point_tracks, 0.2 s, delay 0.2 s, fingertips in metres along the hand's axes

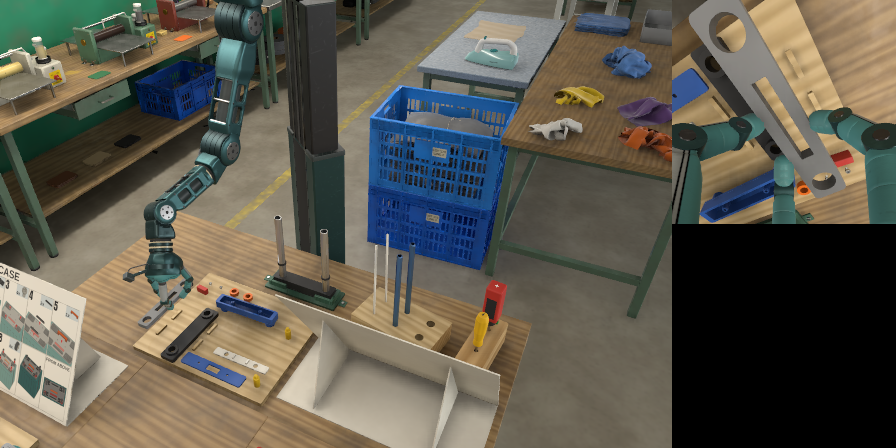R -446 201 1511, 2 81 59, -5 -59 81, 42, tips 0 -28 152, 28 16 153, -24 14 151. Base. Camera 1166, -2 -81 -59
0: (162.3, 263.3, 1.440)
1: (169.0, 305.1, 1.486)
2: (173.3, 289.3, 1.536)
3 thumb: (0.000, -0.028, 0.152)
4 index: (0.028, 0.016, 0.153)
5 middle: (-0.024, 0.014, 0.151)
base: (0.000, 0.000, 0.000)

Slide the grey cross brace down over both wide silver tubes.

0: (172.2, 258.8, 1.438)
1: (179.9, 298.9, 1.490)
2: (181.3, 287.0, 1.528)
3 thumb: (0.000, -0.024, 0.151)
4 index: (0.019, 0.011, 0.150)
5 middle: (-0.020, 0.011, 0.150)
